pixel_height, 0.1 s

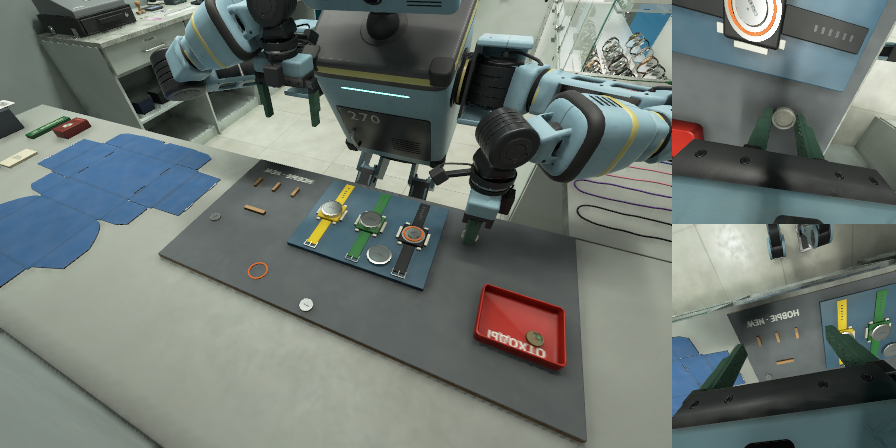R -115 313 647, 0 100 0, 89 0 -45, 110. L 240 462 415, 0 100 0, 43 -1 90, 31. Base. Camera 493, -4 71 70, 100 5 0

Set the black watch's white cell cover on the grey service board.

L469233027500500500497 B500500500
